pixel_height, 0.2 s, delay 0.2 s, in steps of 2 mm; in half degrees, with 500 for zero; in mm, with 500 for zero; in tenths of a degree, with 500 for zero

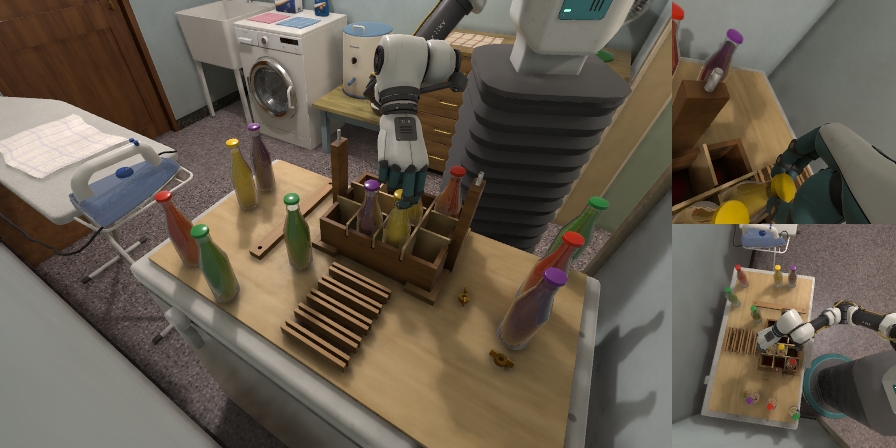R 109 375 449, -6 100 -6, 9 -5 -99, 17, tips 14 29 124, 24 61 125, 6 62 126, -10 43 56, -22 41 51. Base. Camera 1425, -2 70 71, 100 3 0

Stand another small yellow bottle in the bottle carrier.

R402195525500500500507t500495500i500505500m500504500r500500500l501499500 B500500500
